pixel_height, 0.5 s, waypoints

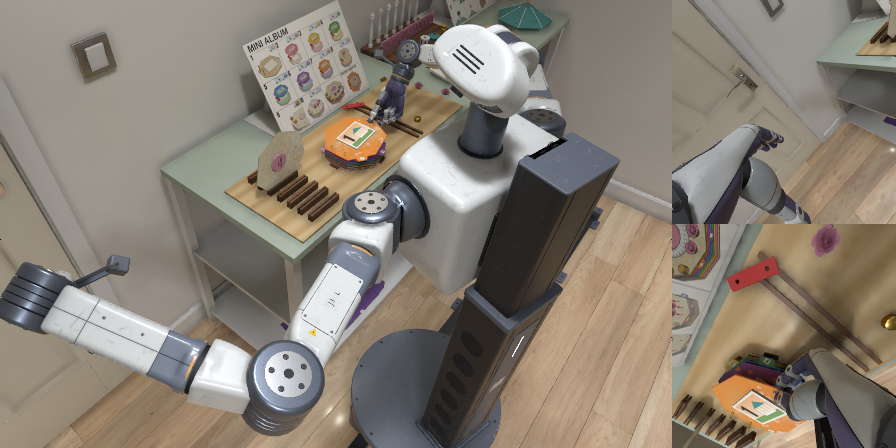R 118 852 1240, -61 28 -75, 18 96 21, 0, tips 15 42 123, 24 52 125, 6 52 125, -10 43 56, -22 42 51. L -410 702 447, 0 100 0, 58 0 -81, 96, tips 15 12 123, 21 -106 124, 4 -106 125, -13 -107 122, -28 -104 102. Base. Camera 925, 1 72 69, 100 -1 0

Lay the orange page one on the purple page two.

R370117084507500495500t508547465i492471482m497474481r500499500l501500500 L079319223 B500500500
